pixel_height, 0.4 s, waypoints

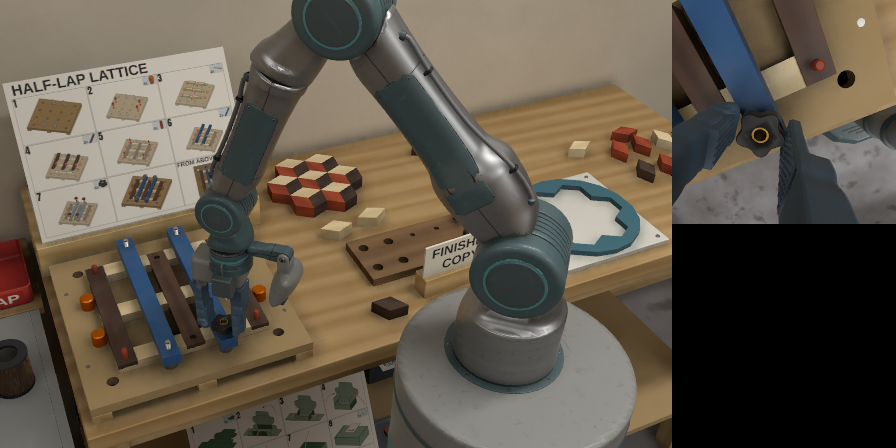R -143 981 1012, 0 100 1, 96 0 -27, 40. Base. Camera 1077, 1 60 80, 100 -2 0

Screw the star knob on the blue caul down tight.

R226329097499602502491 B500500500
